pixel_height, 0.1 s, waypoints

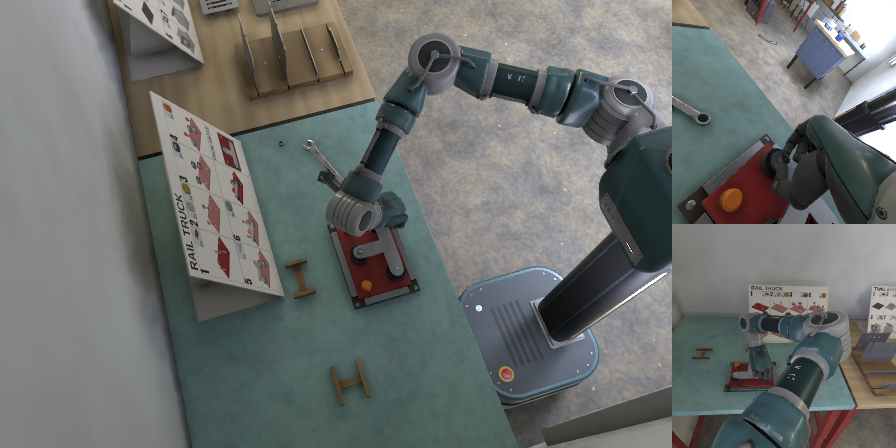R 97 1193 560, -1 100 0, 80 1 60, 4, tips 17 32 106, 18 58 108, 6 43 74, -10 40 66, -21 39 60. Base. Camera 1245, 0 91 42, 100 0 0

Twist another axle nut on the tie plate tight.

R379220052500507500496t501505498i501496497m500500498r500500498l500500498 B500499500
